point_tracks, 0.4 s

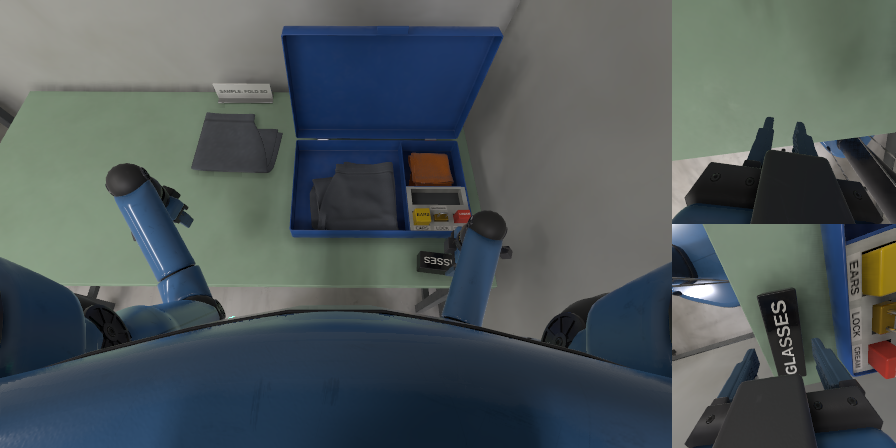R 328 99 861, 0 41 91, 12 -90 41, 76. L -423 -13 829, 0 33 94, 94 33 -12, 30. Base. Head 0 66. Camera 912, 0 -41 -91
0: (466.8, 243.1, 0.752)
1: (450.6, 274.2, 0.842)
2: (449.5, 242.1, 0.881)
10: (156.2, 200.9, 0.716)
11: (188.7, 221.4, 0.826)
12: (172.9, 215.4, 0.832)
base: (0.000, 0.000, 0.000)
head: (0.000, 1.148)

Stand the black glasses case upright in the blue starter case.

0: (464.3, 245.2, 0.772)
1: (448.7, 274.9, 0.863)
2: (447.7, 244.5, 0.901)
10: (156.1, 201.0, 0.716)
11: (188.7, 221.5, 0.826)
12: (172.8, 215.5, 0.832)
head: (0.002, 1.146)
